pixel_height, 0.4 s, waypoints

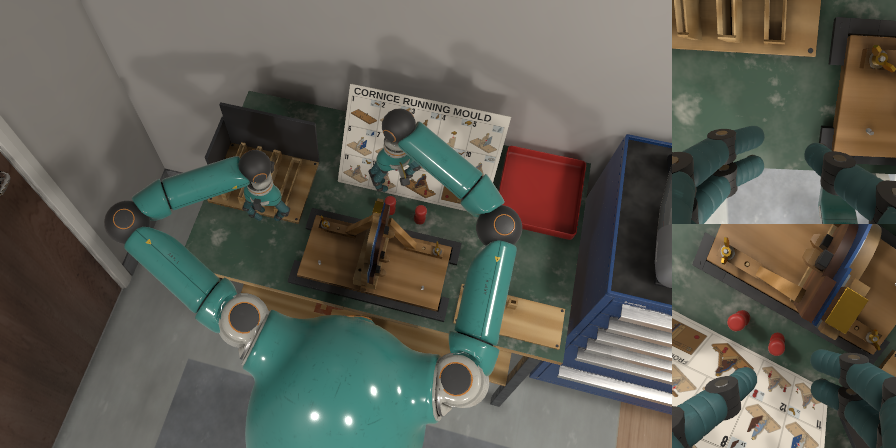R 91 1455 825, 0 100 0, -96 0 -29, 37, tips 0 -28 145, 12 27 146, -12 27 146. L -223 1541 782, 0 100 0, 96 0 -27, 28, tips 0 23 146, 12 -22 147, -12 -22 147. Base. Camera 1718, -3 90 44, 100 3 0

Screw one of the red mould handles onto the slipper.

R414182219500456500501i500500500m500500500 L267213177500500500501t500500500i500500500m500500500 B500500500
